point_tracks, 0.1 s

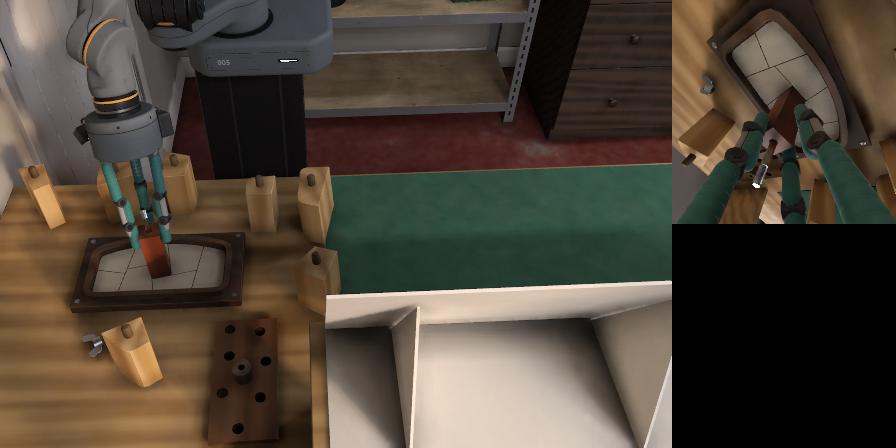R -293 13 1053, 10 89 45, -24 -42 87, 37. Base. Camera 1718, -1 -69 -73
0: (131.1, 161.0, 0.999)
1: (149.1, 239.5, 1.028)
2: (149.3, 223.9, 1.078)
base: (0.000, 0.000, 0.000)

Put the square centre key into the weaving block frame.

0: (131.1, 161.0, 0.999)
1: (149.0, 242.3, 1.020)
2: (149.4, 221.4, 1.086)
